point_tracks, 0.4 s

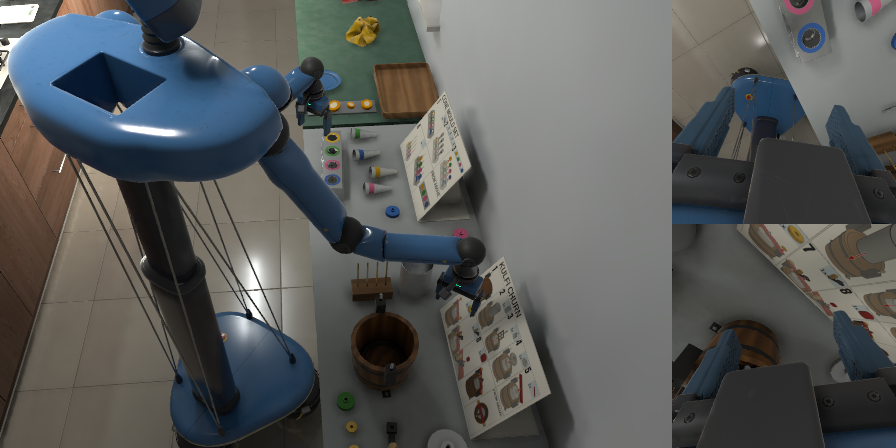R 336 218 1629, 0 66 75, 85 40 -35, 94. L -74 -331 1978, 0 66 75, 85 40 -35, 94. Base. Camera 1587, 0 -66 -75
0: (462.7, 275.5, 1.539)
1: (437.1, 292.1, 1.649)
2: (474.7, 310.3, 1.609)
10: (312.0, 95.9, 1.888)
11: (327.3, 130.9, 1.958)
12: (299.1, 119.5, 1.998)
base: (0.000, 0.000, 0.000)

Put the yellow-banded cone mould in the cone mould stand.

0: (461.1, 271.7, 1.541)
1: (436.1, 288.2, 1.652)
2: (473.5, 306.7, 1.610)
10: (309.2, 95.2, 1.889)
11: (324.7, 129.9, 1.960)
12: (296.7, 118.4, 2.000)
